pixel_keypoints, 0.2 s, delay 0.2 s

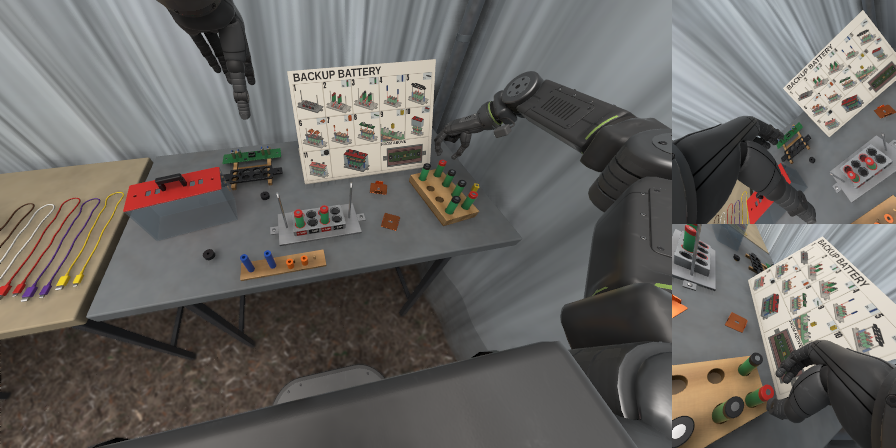R 315 -200 657, 0 60 80, -83 -45 34, 27, tips 12 19 104, 20 59 105, 6 60 105, -8 34 55, -18 33 50. L -121 -176 311, 0 61 79, 19 78 -60, 81, tips 13 10 103, 18 -89 104, 3 -90 105, -11 -90 102, -24 -88 86. Base. Camera 507, 0 -61 -80

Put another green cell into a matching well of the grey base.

R627334505616399507602392502t500500500r500500500l501500499 L370119500408330500411280500 B500500500
